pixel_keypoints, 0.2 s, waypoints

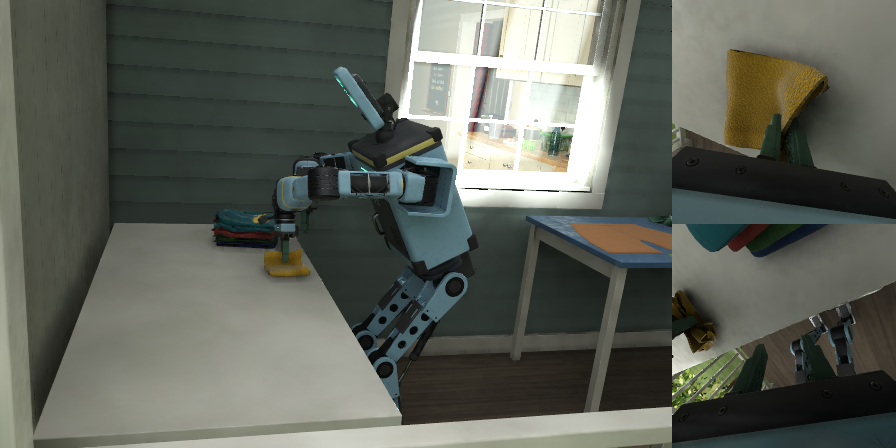R -119 19 2373, -2 99 -17, 8 17 98, 45. L -176 119 2146, -1 100 1, -28 -1 96, 9. Base. Camera 1514, 8 -96 -26

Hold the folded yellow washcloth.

R469460500 L450493496448546495449545499 B500500500
